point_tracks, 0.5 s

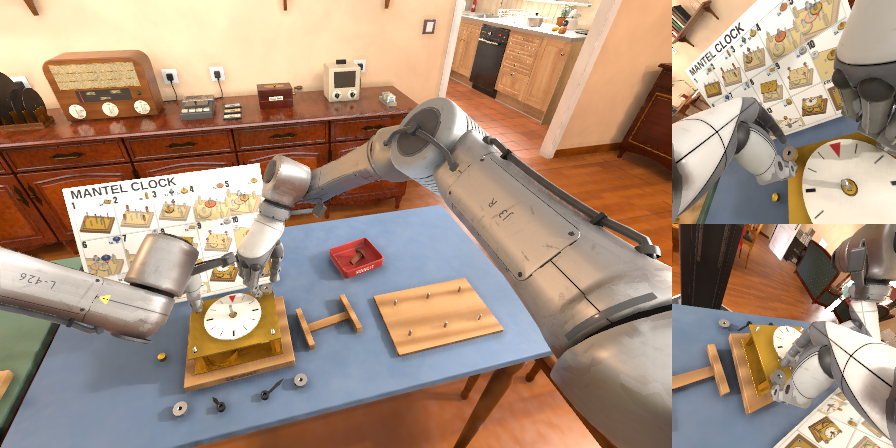R -150 130 702, -3 81 59, -51 50 -70, 19, tips 14 26 134, 17 76 136, 7 47 80, -11 43 71. L -290 152 671, 0 77 63, 55 53 -64, 19, tips 15 -26 134, 16 -75 135, 7 -47 80, -11 -43 71. Base. Camera 638, 0 -79 -61
0: (259.3, 240.1, 0.631)
1: (271.0, 277.9, 0.716)
2: (258.9, 289.3, 0.688)
3: (0.014, 0.026, 0.134)
4: (0.017, 0.076, 0.136)
5: (0.007, 0.047, 0.080)
6: (-0.011, 0.043, 0.071)
10: (175.6, 255.4, 0.595)
11: (196.3, 303.7, 0.659)
12: (191.0, 290.8, 0.684)
13: (0.015, -0.026, 0.134)
14: (0.016, -0.075, 0.135)
15: (0.007, -0.047, 0.080)
16: (-0.011, -0.043, 0.071)
base: (0.000, 0.000, 0.000)

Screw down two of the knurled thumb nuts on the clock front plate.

0: (258.0, 242.7, 0.635)
1: (266.9, 279.4, 0.722)
2: (264.3, 292.8, 0.690)
3: (0.015, 0.025, 0.134)
4: (0.016, 0.075, 0.136)
6: (-0.011, 0.044, 0.070)
10: (179.9, 258.4, 0.600)
11: (202.5, 303.4, 0.669)
12: (187.8, 296.6, 0.681)
16: (-0.011, -0.044, 0.070)
